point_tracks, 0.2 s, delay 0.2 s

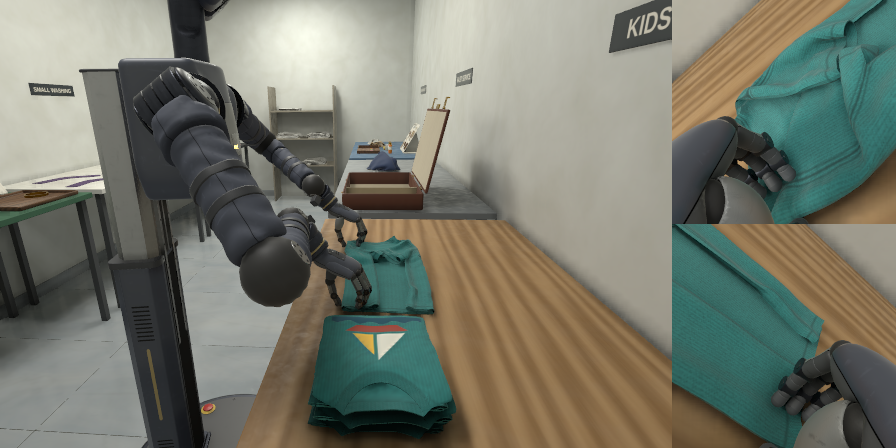R 29 174 880, 10 95 29, 99 -7 -12, 32, tips 15 23 125, 21 68 126, 4 70 126, -12 70 121, -28 72 110. L 50 61 1246, 10 95 28, -99 7 12, 31, tips 15 -23 124, 21 -70 125, 4 -69 126, -12 -69 122, -28 -70 109. Base. Camera 443, -2 -96 -29
0: (342.7, 250.0, 0.845)
1: (336.6, 299.1, 0.883)
2: (358.9, 298.0, 0.877)
3: (0.015, 0.023, 0.125)
4: (0.021, 0.068, 0.126)
5: (0.004, 0.070, 0.126)
6: (-0.012, 0.070, 0.121)
7: (-0.028, 0.072, 0.110)
10: (346.7, 206.3, 1.212)
11: (342.4, 242.3, 1.249)
12: (358.0, 241.3, 1.243)
13: (0.015, -0.023, 0.124)
14: (0.021, -0.070, 0.125)
15: (0.004, -0.069, 0.126)
16: (-0.012, -0.069, 0.122)
17: (-0.028, -0.070, 0.109)
base: (0.000, 0.000, 0.000)

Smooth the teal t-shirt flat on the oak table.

0: (343.1, 251.7, 0.846)
1: (340.2, 300.6, 0.882)
2: (356.1, 299.8, 0.878)
3: (0.015, 0.029, 0.125)
4: (0.021, 0.060, 0.126)
5: (0.004, 0.061, 0.126)
6: (-0.012, 0.065, 0.121)
7: (-0.028, 0.064, 0.110)
10: (347.0, 207.1, 1.213)
11: (344.5, 243.0, 1.249)
12: (356.4, 242.2, 1.245)
13: (0.015, -0.028, 0.124)
14: (0.021, -0.063, 0.125)
15: (0.004, -0.061, 0.126)
16: (-0.012, -0.059, 0.122)
17: (-0.028, -0.063, 0.109)
